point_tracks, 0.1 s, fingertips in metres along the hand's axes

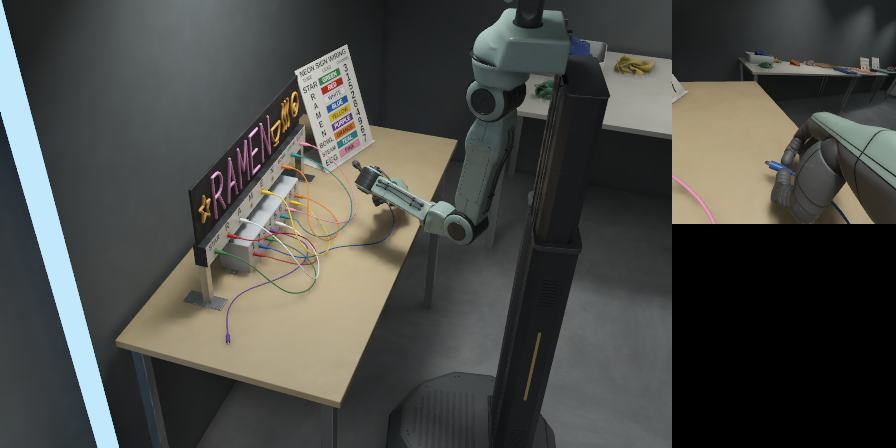R 168 -72 2512, -16 48 86, 90 -28 32, 0, tips 23 41 128, 25 66 130, 8 54 76, -13 51 68. Base. Camera 2305, 0 -81 -59
0: (393.2, 182.4, 2.408)
1: (382.6, 202.2, 2.508)
2: (387.8, 200.5, 2.515)
3 thumb: (0.023, 0.041, 0.128)
4 index: (0.025, 0.066, 0.130)
5 middle: (0.008, 0.054, 0.076)
6 ring: (-0.013, 0.051, 0.068)
base: (0.000, 0.000, 0.000)

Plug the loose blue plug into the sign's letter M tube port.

0: (392.2, 189.3, 2.367)
1: (382.4, 210.5, 2.465)
2: (387.5, 208.3, 2.472)
3 thumb: (0.024, 0.048, 0.126)
4 index: (0.026, 0.059, 0.127)
5 middle: (0.008, 0.053, 0.077)
